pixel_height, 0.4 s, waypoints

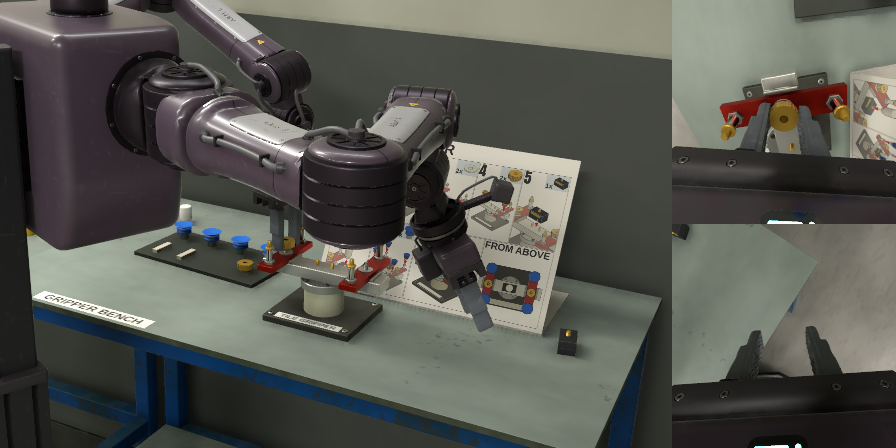R 199 531 1128, 42 91 8, 18 0 -98, 44. L -66 592 1516, 0 100 0, 67 0 74, 28. Base. Camera 714, 1 35 94, 100 -3 0

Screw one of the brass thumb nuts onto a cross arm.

R475310183 L285240122500596500473 B500500500
